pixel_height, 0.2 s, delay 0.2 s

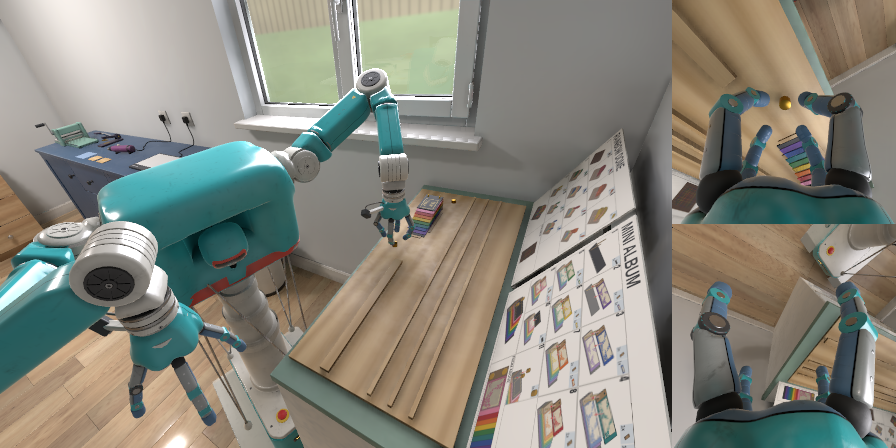R -258 403 253, -1 100 0, 80 1 60, 126, tips 0 -73 123, 72 0 123, 0 72 123, -72 0 123. L 101 560 746, -1 100 1, -93 -1 36, 46, tips 0 30 123, 30 0 123, 0 -30 123, -30 0 123. Base. Camera 611, -7 56 83, 99 13 0

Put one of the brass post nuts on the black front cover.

L394239031499500499487t500493500i492500500m500508500r508500500 B500500500
